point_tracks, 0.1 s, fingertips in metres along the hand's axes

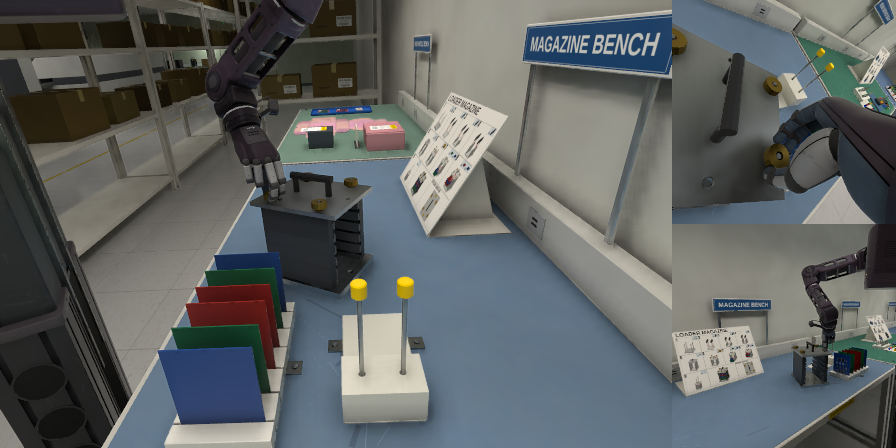R -116 -56 676, 6 90 43, 54 33 -77, 25, tips 12 21 105, 20 58 105, 5 58 105, -8 34 55, -18 33 50. Base. Camera 415, -6 -90 -43
0: (260.0, 122.8, 0.625)
1: (264.6, 187.9, 0.693)
2: (274.9, 194.7, 0.659)
3 thumb: (0.012, 0.021, 0.105)
4 index: (0.020, 0.058, 0.105)
5 middle: (0.005, 0.058, 0.105)
6 ring: (-0.008, 0.034, 0.055)
7 little: (-0.018, 0.033, 0.050)
base: (0.000, 0.000, 0.000)

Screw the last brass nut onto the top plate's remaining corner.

0: (259.9, 122.9, 0.625)
1: (265.8, 188.4, 0.691)
2: (273.2, 194.4, 0.661)
3 thumb: (0.012, 0.024, 0.105)
4 index: (0.020, 0.055, 0.105)
5 middle: (0.005, 0.053, 0.105)
7 little: (-0.018, 0.033, 0.049)
